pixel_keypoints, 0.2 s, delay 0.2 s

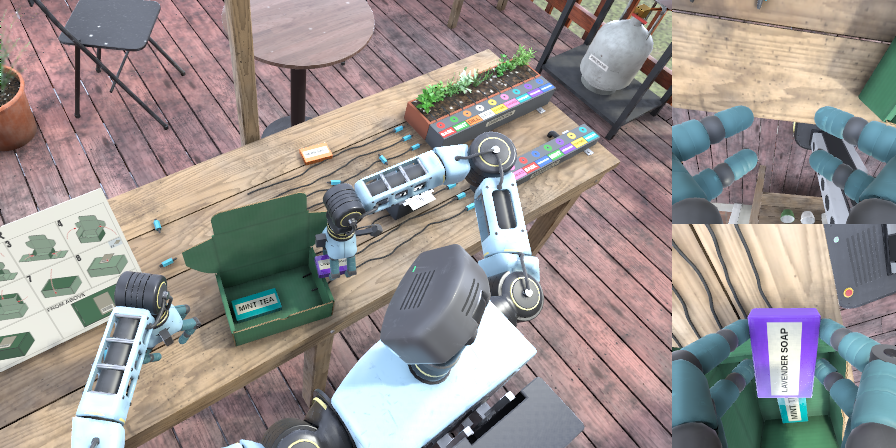R 3 88 1206, -6 56 83, 23 81 -53, 45, tips 19 -30 131, 19 31 131, -19 31 131, -19 -30 131. L -338 239 1050, -7 57 82, 77 -49 41, 39, tips 18 27 112, 19 -28 112, -19 -28 112, -19 27 112. Base. Camera 1171, 7 -57 -82

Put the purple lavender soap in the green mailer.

R469538486464566484470593491t500508498i500486497m500486497r500513497 L319639500345663501316692499t500500500i500500500m500500500r500500500
